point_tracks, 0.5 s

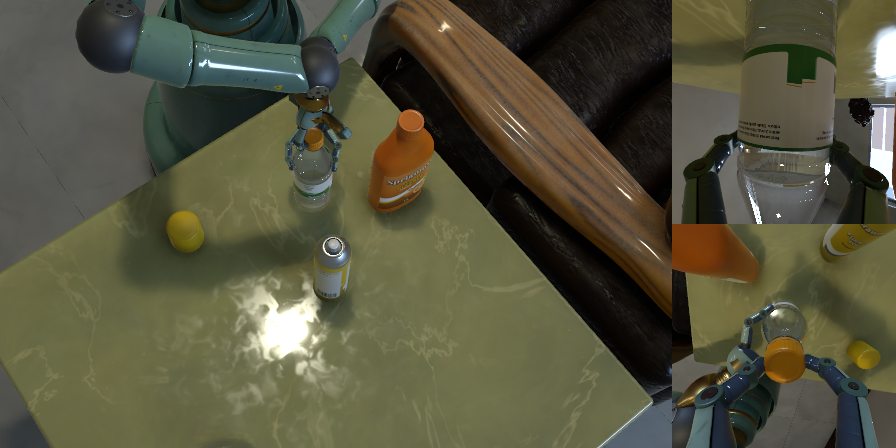R -34 -131 1200, -3 38 92, -63 71 -32, 24, tips 0 -17 95, 0 18 96. L -38 -94 1291, -3 100 -1, 100 3 2, 55, tips 0 34 96, 0 -32 97. Camera 1272, 3 -38 -92
0: (312.9, 92.3, 1.089)
1: (321.5, 125.0, 1.207)
2: (302.7, 145.1, 1.193)
3: (0.000, -0.017, 0.095)
4: (0.000, 0.018, 0.096)
10: (313.7, 89.4, 1.293)
11: (334.9, 165.1, 1.292)
12: (287.9, 163.6, 1.290)
13: (0.000, 0.034, 0.096)
14: (0.000, -0.032, 0.097)

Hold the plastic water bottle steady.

0: (312.7, 93.2, 1.089)
1: (322.5, 124.7, 1.208)
2: (301.5, 146.8, 1.193)
3: (0.000, -0.021, 0.095)
4: (0.000, 0.021, 0.096)
10: (312.9, 89.9, 1.294)
11: (336.1, 165.4, 1.294)
12: (286.4, 164.2, 1.292)
13: (0.000, 0.037, 0.096)
14: (0.000, -0.036, 0.097)
